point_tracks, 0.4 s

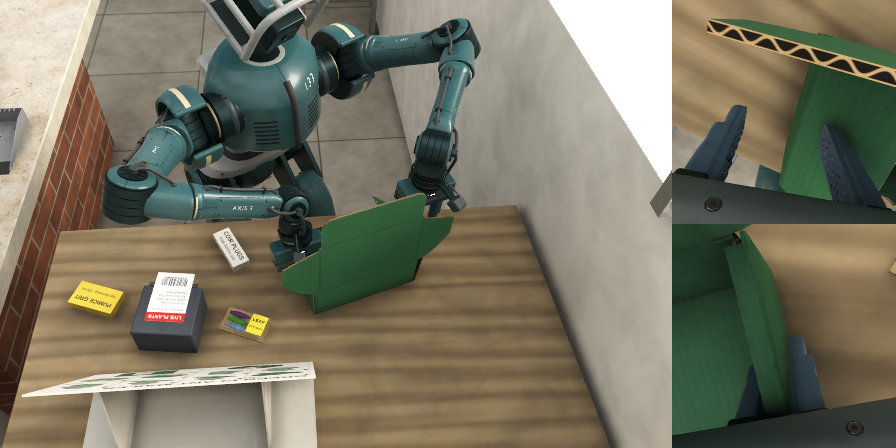R -67 134 1234, 11 84 54, -93 28 -24, 9. L 175 -8 1221, -3 63 77, -92 28 -26, 58. Base. Camera 1061, 2 -63 -77
0: (296.1, 239.7, 1.169)
1: (310.5, 283.4, 1.237)
2: (297.7, 287.5, 1.230)
10: (425.9, 180.5, 1.128)
11: (401.0, 224.5, 1.210)
12: (433.2, 214.4, 1.231)
base: (0.000, 0.000, 0.000)

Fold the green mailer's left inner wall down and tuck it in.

0: (296.1, 241.3, 1.175)
1: (310.0, 285.1, 1.242)
2: (298.3, 288.8, 1.235)
10: (405.6, 192.7, 1.145)
11: (383.2, 240.3, 1.218)
12: (420.1, 228.4, 1.241)
